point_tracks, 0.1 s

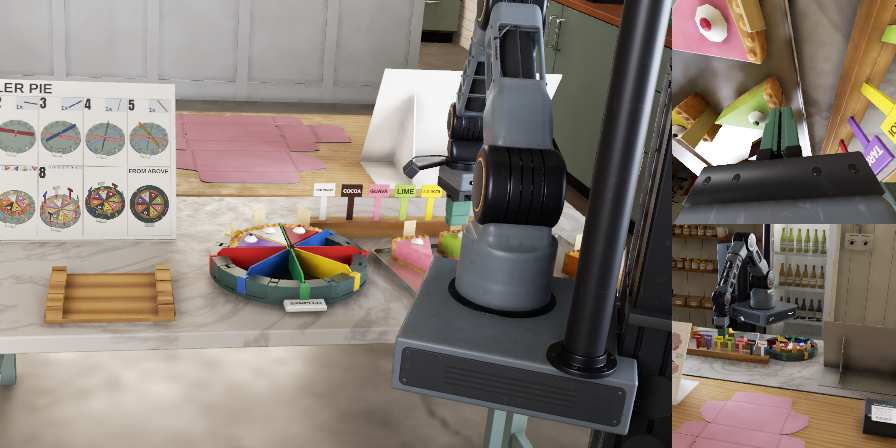R 230 -12 1888, -8 93 35, -33 -36 87, 1. Base. Camera 721, 8 -93 -36
0: (463.5, 156.4, 1.846)
1: (458.3, 218.7, 1.879)
2: (453.4, 214.8, 1.898)
base: (0.000, 0.000, 0.000)

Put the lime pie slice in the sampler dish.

0: (465.8, 138.3, 1.833)
1: (460.4, 201.3, 1.867)
2: (455.7, 197.7, 1.885)
